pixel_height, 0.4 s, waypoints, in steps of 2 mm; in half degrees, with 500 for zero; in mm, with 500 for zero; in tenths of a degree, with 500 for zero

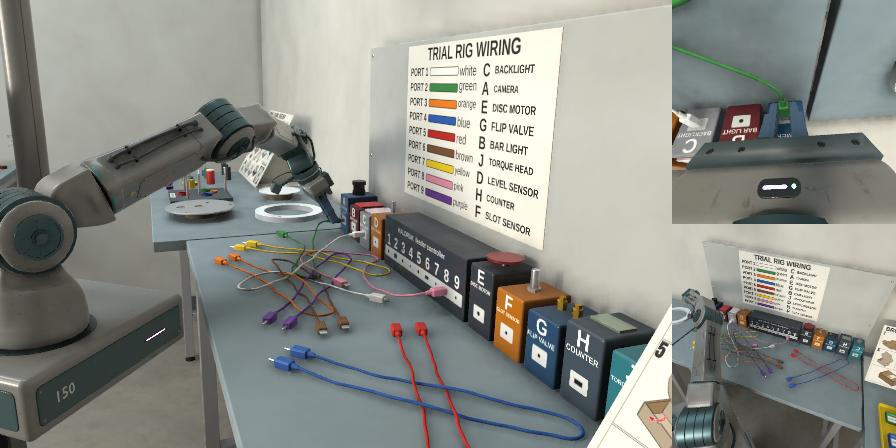R -9 342 1462, 46 87 16, -32 -1 95, 15. Base. Camera 1237, 0 24 97, 100 0 0

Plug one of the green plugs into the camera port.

R338216447500500500485 B500500500
